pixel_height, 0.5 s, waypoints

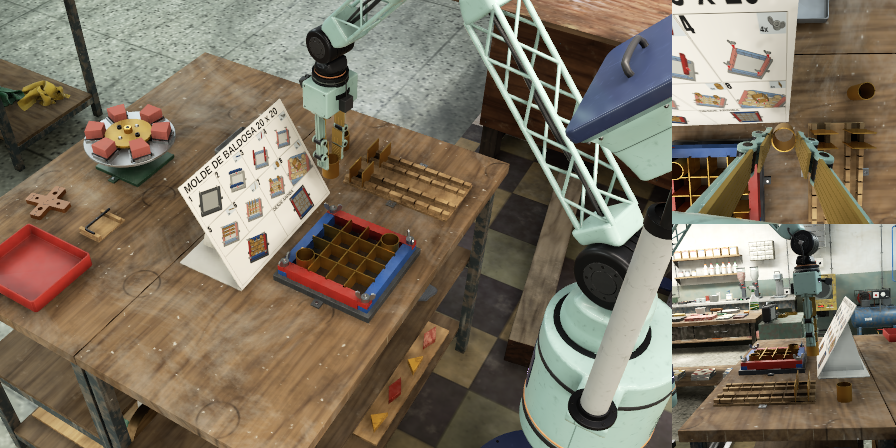R -19 1250 1614, -1 100 2, 65 -1 76, 45. Base. Camera 1403, 0 68 73, 100 0 0

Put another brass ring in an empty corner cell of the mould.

R336196139497512499489 B500500500
